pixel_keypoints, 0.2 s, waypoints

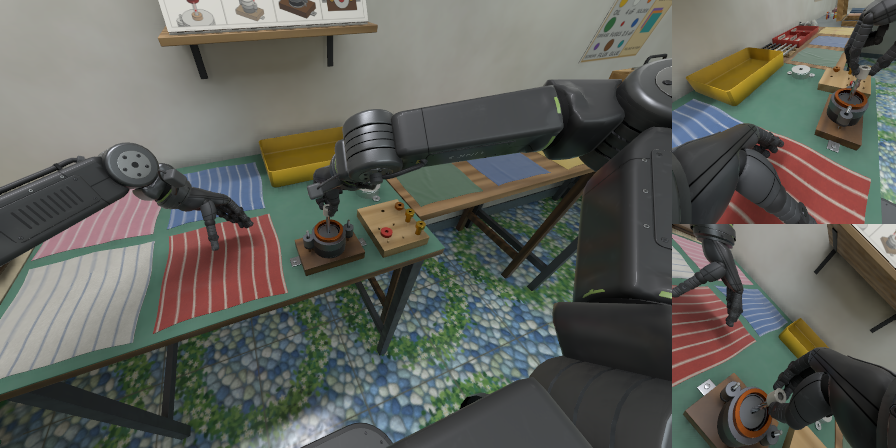R -16 -32 494, -2 68 73, -48 -65 59, 11, tips 13 26 104, 20 51 105, 5 49 106, -8 36 49, -18 35 44. L -213 19 521, 39 87 30, -35 44 -83, 81, tips 13 10 103, 18 -89 104, 3 -90 105, -11 -90 102, -24 -88 86. Base. Head -20 45. Camera 468, 0 -71 -71

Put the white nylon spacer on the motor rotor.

R490403522494485525488476511t500507498i499495499m500497499l500500499 L365433500 B500500500 E500500
